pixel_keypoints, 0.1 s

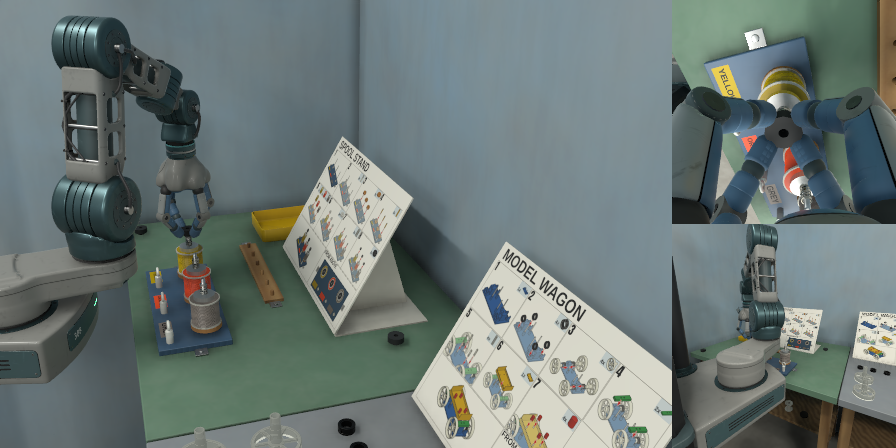R -315 7 1574, 0 92 38, 75 25 -61, 24, tips 0 -22 156, 22 0 156, 0 21 156, -22 0 156. Base. Camera 1544, 0 -92 -39

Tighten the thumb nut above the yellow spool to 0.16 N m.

R347423500350500499353507500t500512494i480500490m500478489r521500489
